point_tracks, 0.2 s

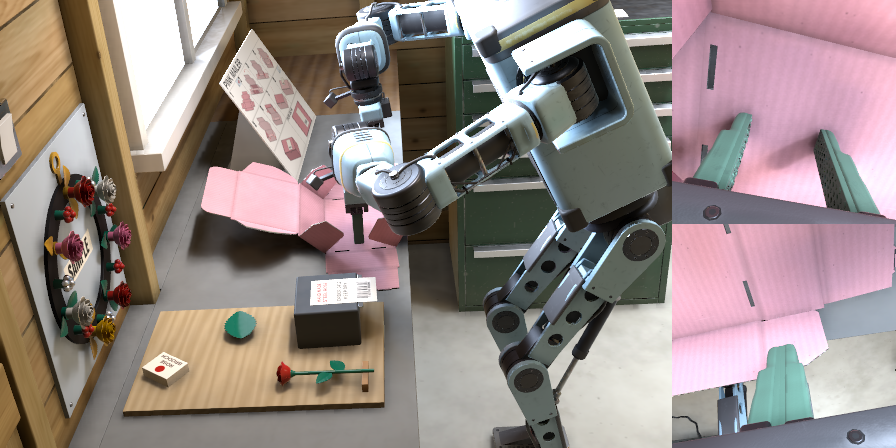R 97 -169 1978, 21 85 48, -3 -48 88, 0. L 47 15 1842, 8 87 48, -3 -48 87, 50. Base. Camera 920, -8 -87 -48
0: (367.6, 99.7, 1.921)
1: (378.1, 150.2, 1.970)
2: (377.4, 146.6, 1.987)
10: (353.4, 179.0, 1.783)
11: (356.4, 221.9, 1.872)
12: (358.1, 238.2, 1.811)
base: (0.000, 0.000, 0.000)

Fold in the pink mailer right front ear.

0: (380.5, 104.3, 1.949)
1: (395.8, 152.6, 1.996)
2: (395.0, 149.1, 2.014)
10: (353.7, 182.6, 1.786)
11: (356.7, 225.0, 1.876)
12: (358.4, 241.5, 1.815)
